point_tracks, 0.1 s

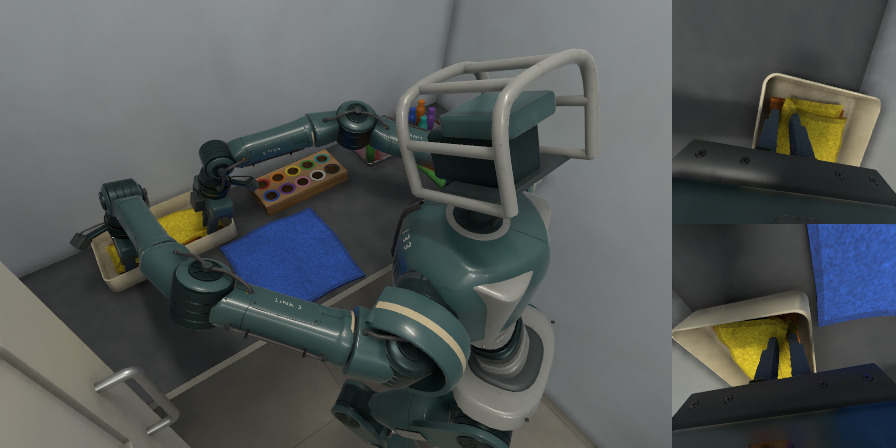R -300 4 995, -29 65 70, 53 72 -45, 15. L -458 86 924, -29 65 70, -54 -72 45, 15. Base. Camera 781, -2 -67 -75
0: (212.5, 189.0, 0.910)
1: (205.5, 219.4, 1.003)
2: (211.5, 230.1, 0.987)
10: (123.9, 226.7, 0.840)
11: (124.7, 255.9, 0.932)
12: (129.8, 268.1, 0.916)
base: (0.000, 0.000, 0.000)

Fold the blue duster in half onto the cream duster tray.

0: (211.3, 184.9, 0.899)
1: (204.2, 215.7, 0.991)
2: (210.2, 226.5, 0.976)
10: (121.4, 222.8, 0.829)
11: (122.2, 252.1, 0.921)
12: (127.5, 264.4, 0.906)
